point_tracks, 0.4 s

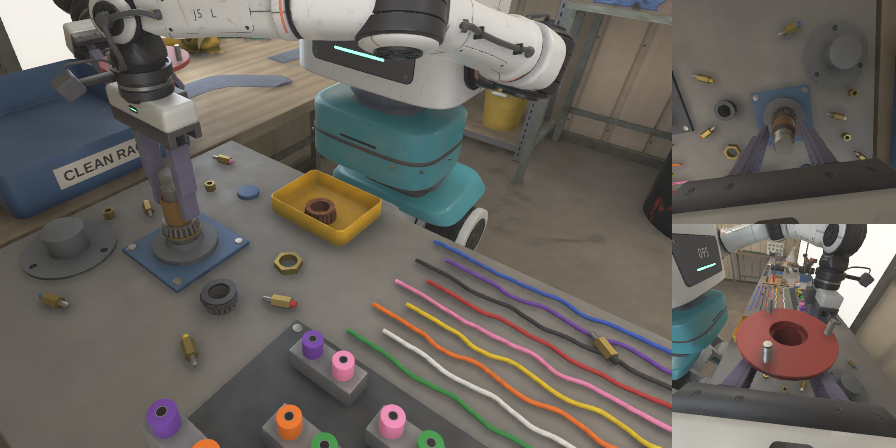R -299 -216 740, 63 75 -20, -70 44 -57, 71. L -235 -33 655, -2 78 62, -78 -40 49, 56. Base. Camera 1326, 2 -79 -62
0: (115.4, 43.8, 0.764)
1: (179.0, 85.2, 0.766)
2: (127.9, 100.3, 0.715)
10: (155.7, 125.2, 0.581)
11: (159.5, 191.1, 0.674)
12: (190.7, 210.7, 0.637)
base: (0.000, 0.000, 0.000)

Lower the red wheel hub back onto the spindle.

0: (115.1, 41.7, 0.763)
1: (176.2, 83.6, 0.762)
2: (130.6, 96.8, 0.715)
10: (147.2, 89.7, 0.552)
11: (152.3, 163.6, 0.645)
12: (184.6, 182.5, 0.608)
